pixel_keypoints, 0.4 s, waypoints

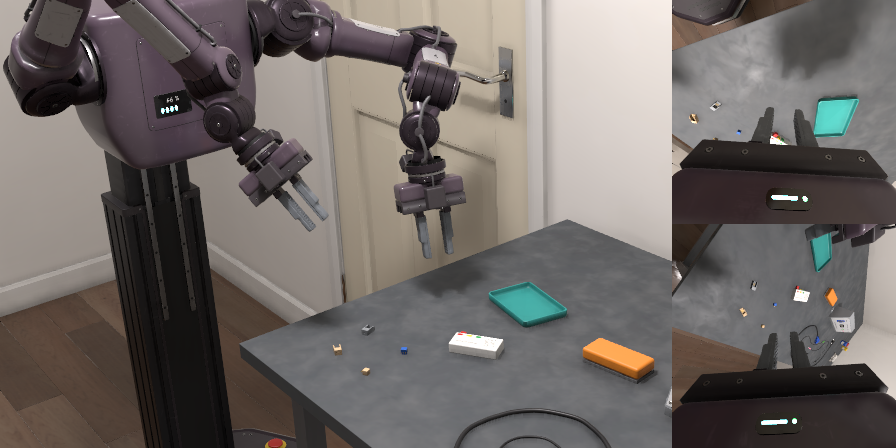R -34 -9 1767, 65 76 4, 74 -61 -28, 17. L 174 42 1903, 16 97 18, 97 -19 17, 28. Camera 906, -8 -91 -40

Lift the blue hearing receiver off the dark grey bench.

R439457527495530516504504511 L566510424587612432557614440
